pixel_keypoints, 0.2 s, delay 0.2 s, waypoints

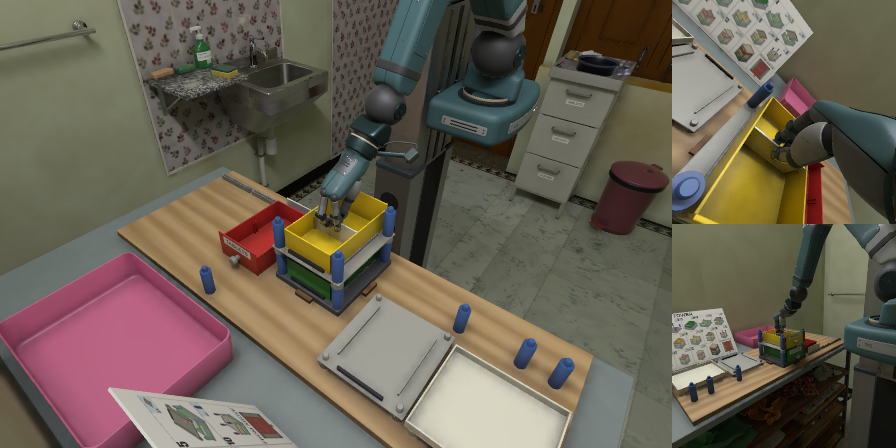R 0 -4 790, -12 78 61, -68 39 -62, 0, tips 16 40 125, 25 52 126, 5 54 125. Base. Camera 1486, 2 -78 -63

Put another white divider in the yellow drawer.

R507417501504493503495499499t500496500i500503500m500503500 B500500500
